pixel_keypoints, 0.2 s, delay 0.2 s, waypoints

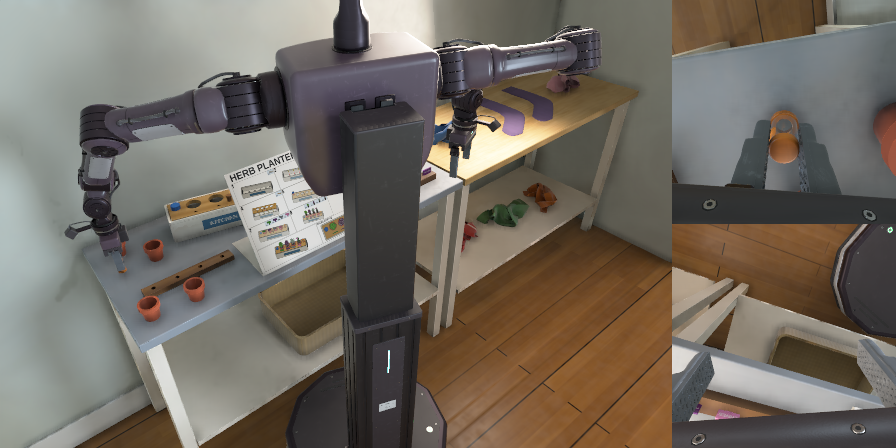R 368 -178 1544, 4 81 59, -48 53 -69, 110. L -616 112 1486, 4 81 59, -40 -53 75, 20. Base. Camera 985, -4 -80 -59

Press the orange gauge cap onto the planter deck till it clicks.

R626354500629395500615424500 L290471501301518499302527503 B500500500
